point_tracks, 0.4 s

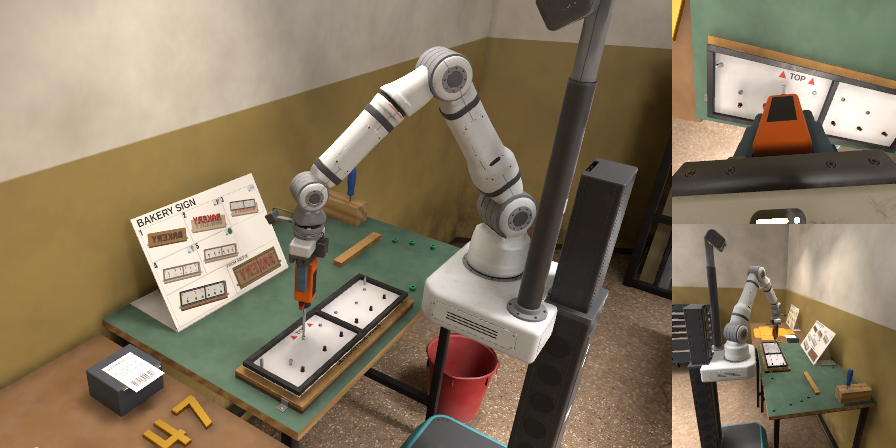R -69 130 1376, -6 89 45, 28 -42 86, 42. Base. Camera 1762, 6 -89 -45
0: (306.7, 233.5, 1.322)
1: (300.2, 286.8, 1.349)
2: (309.0, 273.2, 1.403)
base: (0.000, 0.000, 0.000)

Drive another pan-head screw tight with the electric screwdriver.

0: (306.7, 236.8, 1.326)
1: (300.8, 288.7, 1.357)
2: (308.4, 277.3, 1.402)
